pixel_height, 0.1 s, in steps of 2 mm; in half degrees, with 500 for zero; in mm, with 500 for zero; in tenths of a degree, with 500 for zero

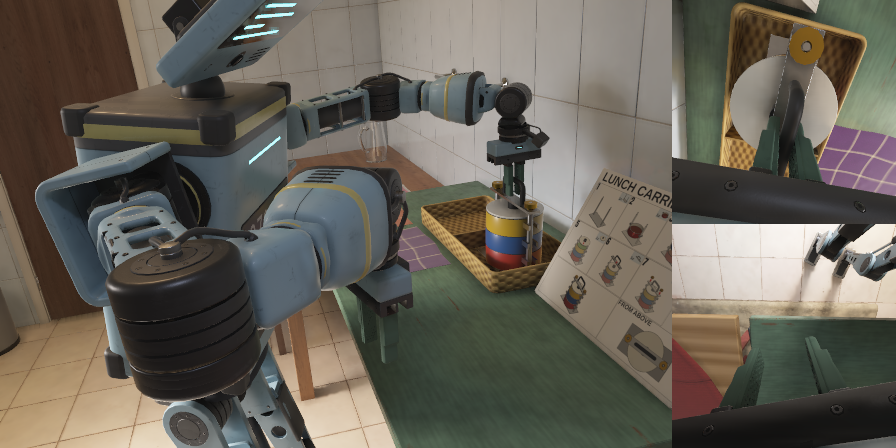R 13 415 619, -1 100 0, -42 0 91, 45. L 373 425 1207, 1 100 0, -98 1 -19, 11. Base. Camera 1482, -4 36 93, 99 11 0

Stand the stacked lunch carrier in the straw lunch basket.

R377342534500500500500 L512189529500500500489 B500500500
